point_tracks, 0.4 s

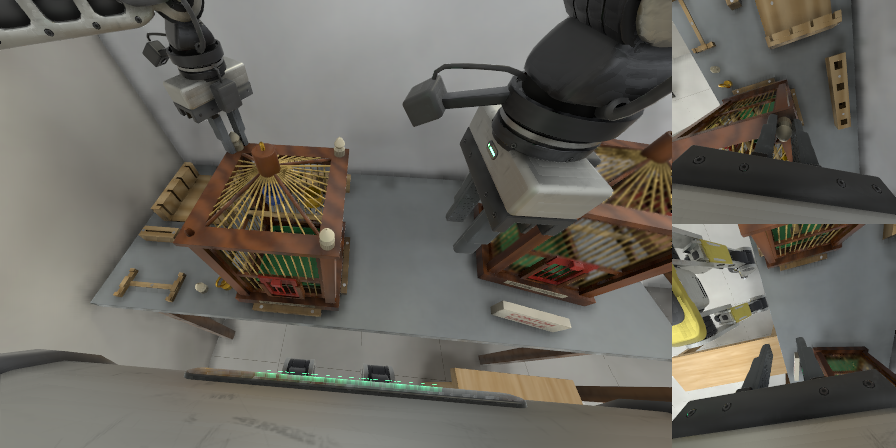R 148 5 262, 1 58 82, 9 -81 57, 34. L -193 -156 429, 0 57 82, 58 -67 46, 20. Base. Head 4 55. Camera 550, 0 -58 -82
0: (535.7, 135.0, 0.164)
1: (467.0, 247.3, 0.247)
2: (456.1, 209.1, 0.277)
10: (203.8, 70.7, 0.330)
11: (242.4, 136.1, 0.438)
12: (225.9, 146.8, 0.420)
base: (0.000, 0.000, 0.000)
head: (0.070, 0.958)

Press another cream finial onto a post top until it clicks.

0: (533.3, 133.6, 0.165)
1: (465.9, 246.0, 0.248)
2: (455.1, 208.2, 0.279)
10: (203.8, 70.8, 0.331)
11: (237.9, 139.2, 0.434)
12: (229.6, 144.4, 0.424)
